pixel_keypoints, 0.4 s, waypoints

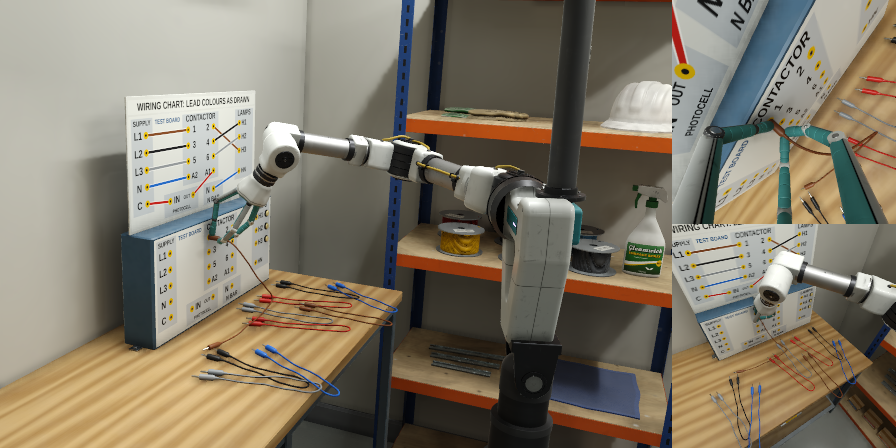R -297 38 1680, -58 73 38, 75 66 -12, 12, tips 0 -24 200, 6 4 198, -5 4 197. Base. Camera 1525, 5 -97 -24

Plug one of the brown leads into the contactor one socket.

R405470504375513504386530503t500503501i481486489m515485495 B500500500
